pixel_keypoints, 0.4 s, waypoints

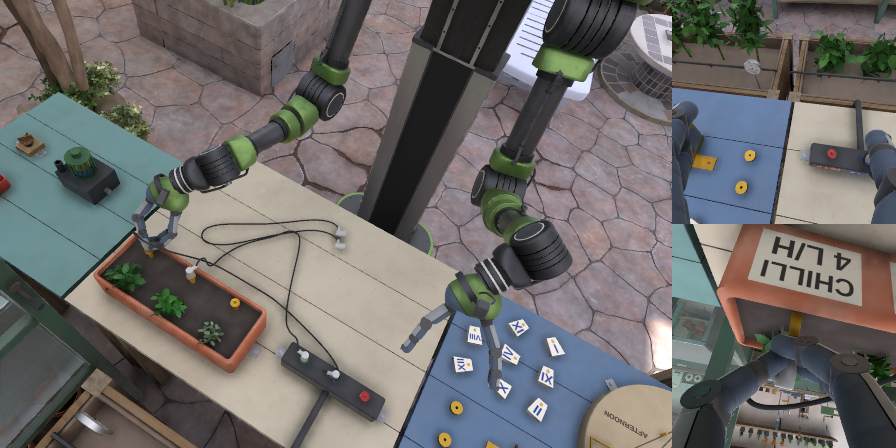R -419 36 970, -46 87 19, 89 44 14, 0, tips 0 -6 143, 12 -1 145, -12 15 147. L 193 231 730, -31 95 9, -92 -32 22, 126, tips 0 75 145, 12 -74 147, -12 -74 147. Base. Camera 1006, 14 -54 -83

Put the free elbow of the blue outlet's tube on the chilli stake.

R335457510310524510319529510t500533475i500473480m500465480 L637604500 B500500500
